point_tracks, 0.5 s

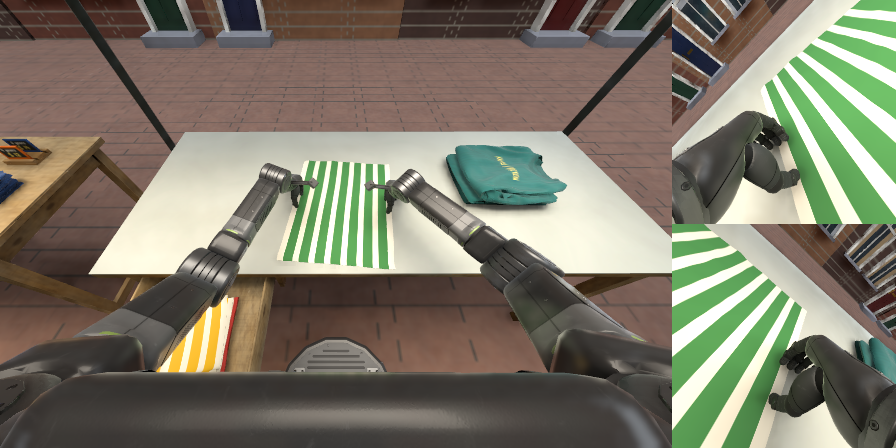R 191 -73 826, 0 59 81, 11 -80 58, 47, tips 15 16 124, 21 78 125, 4 78 125, -13 78 122, -28 80 109. L -143 -96 841, 0 58 81, -10 81 -58, 47, tips 15 -16 124, 21 -77 125, 4 -77 126, -13 -78 122, -27 -81 109. Base. Head 0 54. Camera 1446, 0 -58 -81
0: (393.9, 178.9, 0.729)
1: (387.2, 210.2, 0.806)
2: (386.7, 196.5, 0.845)
3: (0.015, 0.016, 0.124)
4: (0.021, 0.078, 0.125)
5: (0.004, 0.078, 0.125)
6: (-0.013, 0.078, 0.122)
7: (-0.028, 0.080, 0.109)
10: (292.1, 173.0, 0.744)
11: (295.2, 204.2, 0.822)
12: (298.8, 191.0, 0.860)
13: (0.015, -0.016, 0.124)
14: (0.021, -0.077, 0.125)
15: (0.004, -0.077, 0.126)
16: (-0.013, -0.078, 0.122)
17: (-0.027, -0.081, 0.109)
base: (0.000, 0.000, 0.000)
head: (0.001, 0.942)

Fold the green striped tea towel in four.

0: (393.6, 180.0, 0.732)
1: (387.0, 210.3, 0.812)
2: (386.5, 198.0, 0.847)
3: (0.015, 0.021, 0.124)
4: (0.021, 0.073, 0.125)
5: (0.004, 0.073, 0.125)
6: (-0.013, 0.073, 0.122)
7: (-0.027, 0.075, 0.109)
10: (292.1, 174.2, 0.748)
11: (295.4, 204.5, 0.828)
12: (298.6, 192.5, 0.863)
13: (0.015, -0.021, 0.124)
14: (0.021, -0.072, 0.125)
15: (0.004, -0.072, 0.125)
16: (-0.013, -0.072, 0.122)
17: (-0.027, -0.076, 0.109)
head: (-0.001, 0.941)
